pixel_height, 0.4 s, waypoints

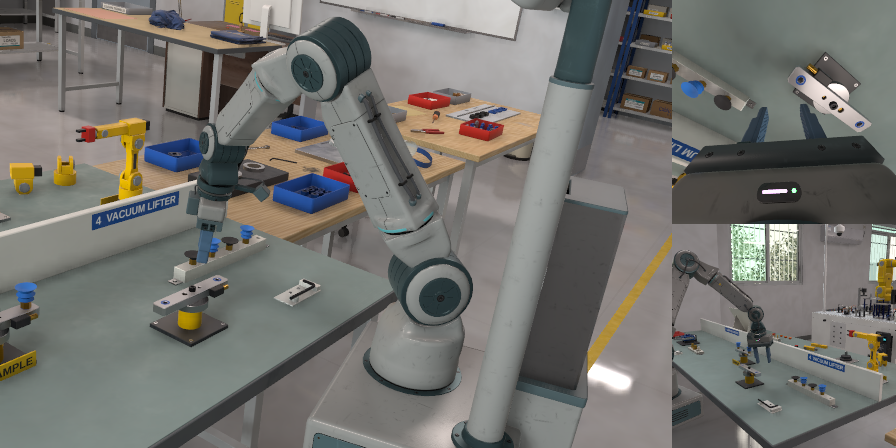R -176 588 1337, -11 99 11, 12 12 -98, 45. Camera 717, 5 35 94, 99 -14 0

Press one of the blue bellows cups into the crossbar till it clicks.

R210235130525406495500
